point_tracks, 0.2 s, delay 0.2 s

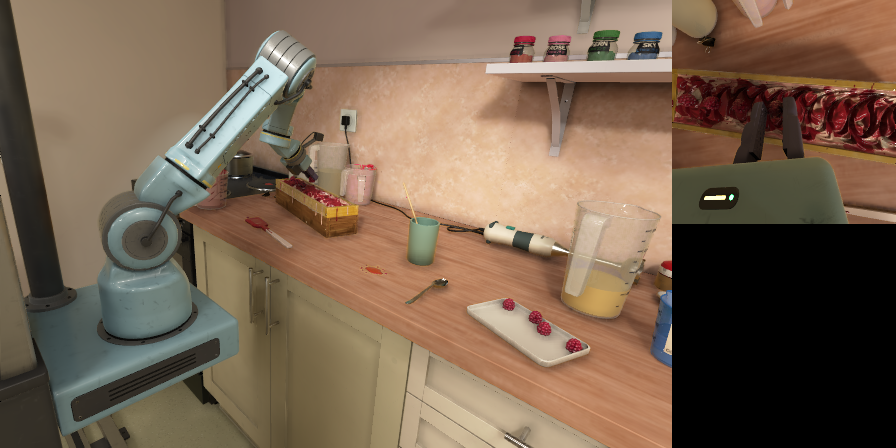R -71 -151 1186, 49 52 70, 69 25 -67, 20. Base. Camera 1269, 5 -95 -31
0: (290.5, 149.9, 1.102)
1: (308.3, 173.9, 1.199)
2: (316.5, 176.0, 1.173)
base: (0.000, 0.000, 0.000)

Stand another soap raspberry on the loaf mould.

0: (289.1, 152.0, 1.117)
1: (306.4, 175.5, 1.214)
2: (313.9, 177.3, 1.192)
